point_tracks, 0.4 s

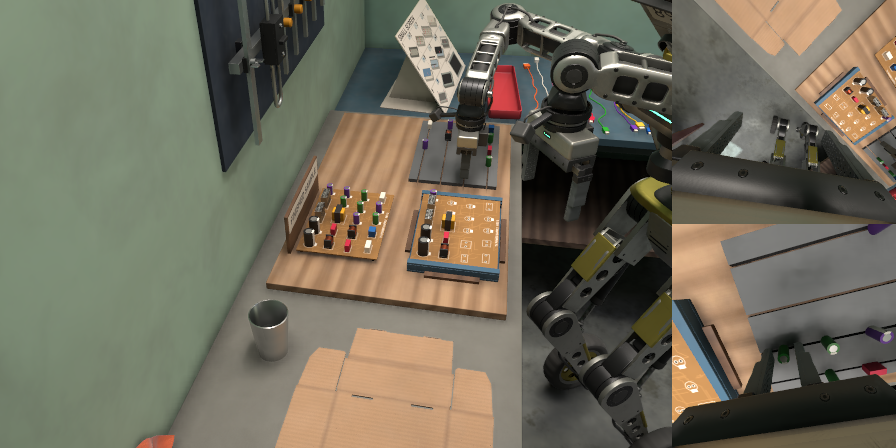R 318 -135 1582, 3 79 61, 23 -60 77, 29. L 335 -51 1008, 3 80 60, -32 -56 76, 110. Base. Camera 905, -3 -80 -60
0: (468.5, 125.2, 1.510)
1: (463.3, 173.8, 1.563)
2: (464.7, 163.1, 1.601)
10: (562.1, 122.7, 0.936)
11: (525.8, 170.0, 1.057)
12: (573.3, 213.6, 0.958)
base: (0.000, 0.000, 0.000)

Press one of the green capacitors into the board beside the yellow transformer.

0: (468.6, 125.8, 1.509)
1: (463.8, 171.2, 1.574)
2: (464.4, 166.8, 1.590)
10: (561.9, 122.8, 0.936)
11: (525.7, 170.1, 1.058)
12: (573.0, 213.7, 0.959)
